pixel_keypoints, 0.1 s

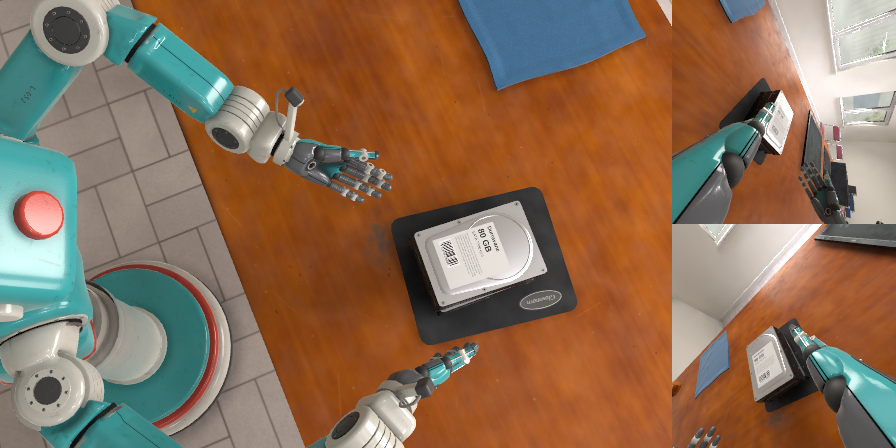R 105 109 806, 5 -91 41, 78 29 55, 19, tips 37 68 49, 17 95 63, 3 101 67, -12 96 64, -27 81 57. L 24 -39 831, 56 66 -50, -70 5 -71, 18, tips 36 -69 49, 17 -94 66, 3 -101 67, -12 -95 65, -26 -81 56. Camera 1729, 0 -25 -97

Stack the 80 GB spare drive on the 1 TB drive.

done
